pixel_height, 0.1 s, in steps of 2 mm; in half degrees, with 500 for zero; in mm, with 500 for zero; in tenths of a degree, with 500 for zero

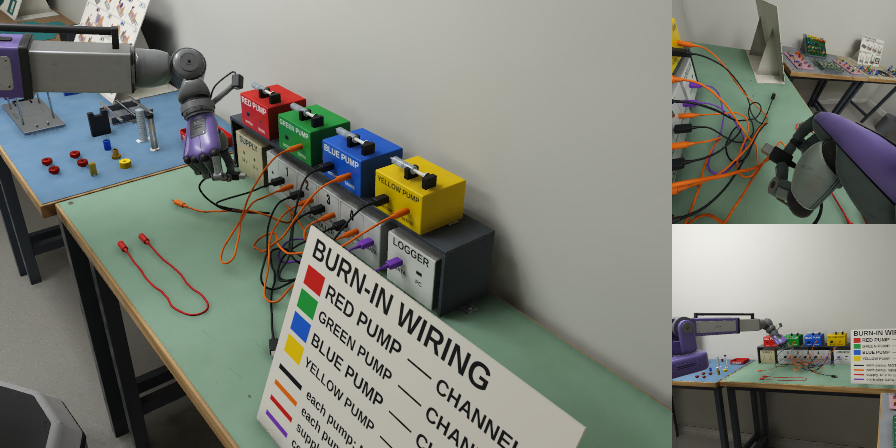R -208 587 1157, 37 93 2, -6 5 -100, 0, tips 18 35 104, 19 60 104, 7 32 70, -8 28 63, -17 31 56. Base. Camera 1530, 0 51 86, 100 1 0

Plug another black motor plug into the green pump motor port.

R234167479501480495500t502510494i502490495m500500500r500500499l500500500 B500500500
